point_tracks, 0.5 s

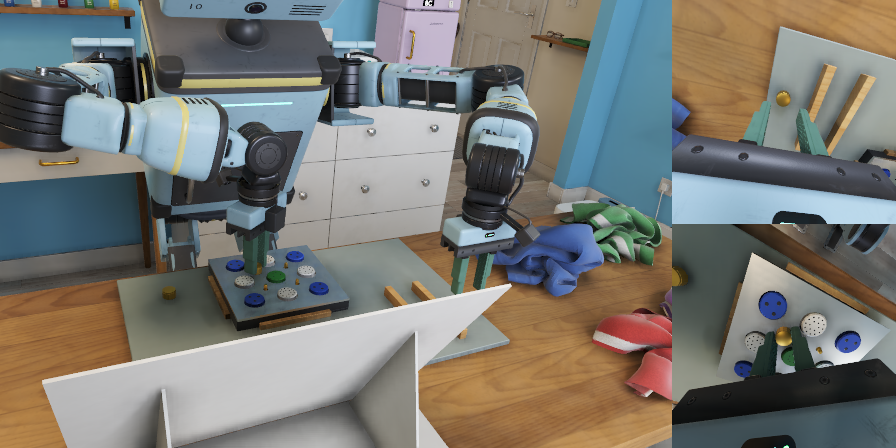R -139 67 980, -9 89 44, 44 -36 82, 20. L 222 102 950, -7 90 44, -91 13 -40, 35. Base. Camera 557, 8 -89 -44
0: (256.9, 198.6, 0.927)
1: (248.1, 266.8, 0.964)
2: (261.0, 257.1, 0.997)
10: (480.7, 219.6, 0.897)
11: (454.0, 286.9, 0.939)
12: (480.8, 281.3, 0.961)
base: (0.000, 0.000, 0.000)

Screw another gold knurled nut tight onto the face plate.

0: (257.5, 198.7, 0.927)
1: (246.8, 261.4, 0.980)
2: (264.1, 262.9, 0.980)
10: (480.7, 220.1, 0.898)
11: (454.0, 287.2, 0.939)
12: (480.7, 281.7, 0.961)
